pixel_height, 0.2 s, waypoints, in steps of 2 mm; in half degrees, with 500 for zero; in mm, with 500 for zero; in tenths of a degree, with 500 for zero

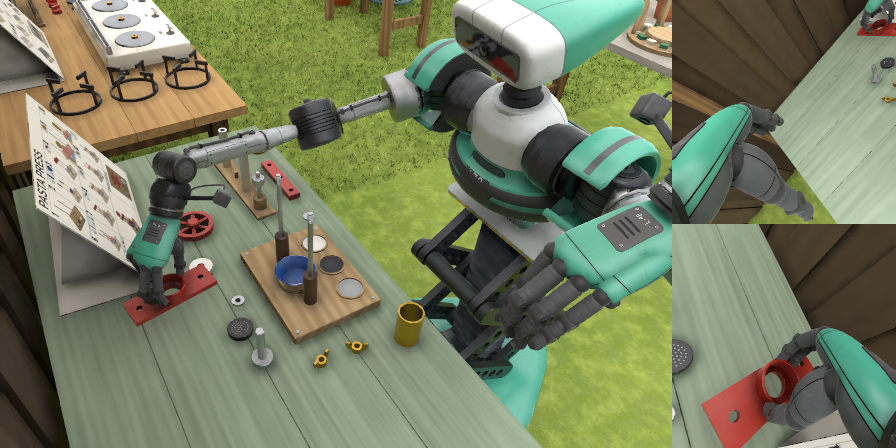R -285 738 642, 0 100 1, -33 1 -94, 51, tips 15 13 124, 24 79 125, 6 80 125, -10 42 56, -22 42 51. L 239 407 334, 0 100 0, 97 0 23, 96, tips 15 12 123, 21 -106 124, 4 -106 125, -13 -107 122, -28 -104 102. Base. Camera 1592, 2 67 74, 100 -3 0

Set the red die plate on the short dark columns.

R177266447500480500486t501518498i499491499m500491498r500500500l501499501 L560307593499500500500 B500500500
